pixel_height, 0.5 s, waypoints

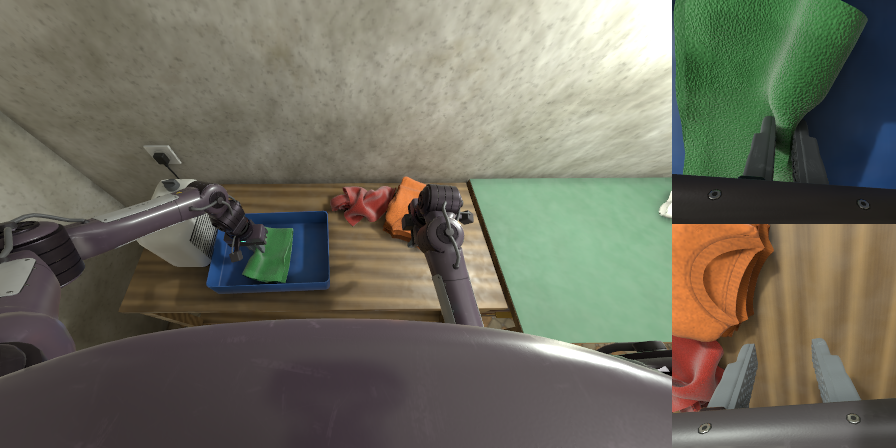R 211 627 322, 0 99 14, 0 14 -99, 44. L -251 750 335, 12 99 0, -99 12 -2, 12. Base. Head 0 60. Camera 780, 0 87 50, 100 0 0

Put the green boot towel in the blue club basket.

R410234152 L252249023500499506495 B500500500 E500500
